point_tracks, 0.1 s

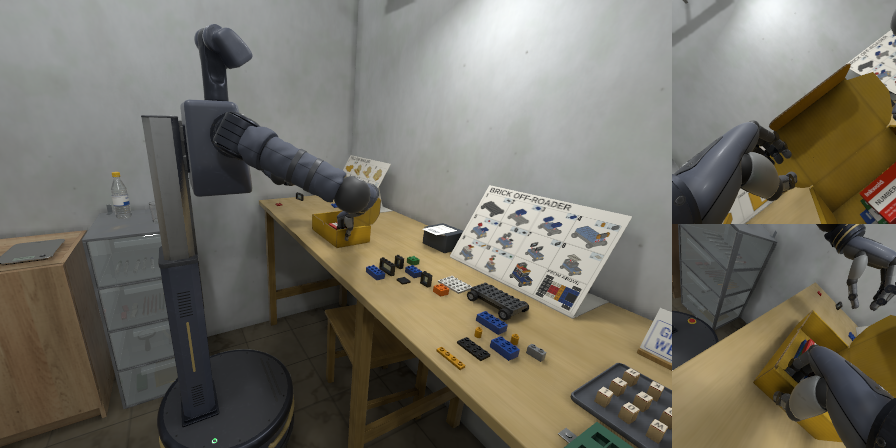R 35 51 1222, -3 94 33, -60 -28 75, 3, tips 15 36 123, 20 56 124, 3 53 126, -13 51 121, -28 53 110. L -36 -146 1380, 65 64 41, -71 70 3, 20, tips 15 -29 124, 21 -64 126, 4 -64 125, -13 -66 121, -27 -67 109. Base. Camera 477, 3 -95 -32
0: (345.0, 206.6, 1.183)
1: (345.6, 236.8, 1.213)
2: (341.9, 235.0, 1.231)
3: (0.015, 0.036, 0.123)
4: (0.020, 0.056, 0.124)
5: (0.003, 0.053, 0.126)
6: (-0.013, 0.051, 0.121)
7: (-0.028, 0.053, 0.110)
10: (308.4, 171.0, 1.330)
11: (323.6, 193.3, 1.381)
12: (330.0, 186.9, 1.380)
13: (0.015, -0.029, 0.124)
14: (0.021, -0.064, 0.126)
15: (0.004, -0.064, 0.125)
16: (-0.013, -0.066, 0.121)
17: (-0.027, -0.067, 0.109)
base: (0.000, 0.000, 0.000)

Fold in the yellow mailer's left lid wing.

0: (345.0, 207.9, 1.185)
1: (345.3, 238.0, 1.216)
2: (342.1, 236.4, 1.231)
3: (0.016, 0.067, 0.109)
4: (0.020, 0.041, 0.118)
5: (0.004, 0.045, 0.122)
6: (-0.012, 0.046, 0.119)
10: (308.2, 171.3, 1.337)
11: (322.9, 194.0, 1.387)
12: (329.9, 187.1, 1.386)
13: (0.015, -0.026, 0.124)
14: (0.021, -0.067, 0.126)
15: (0.004, -0.067, 0.125)
16: (-0.013, -0.068, 0.121)
17: (-0.027, -0.070, 0.109)
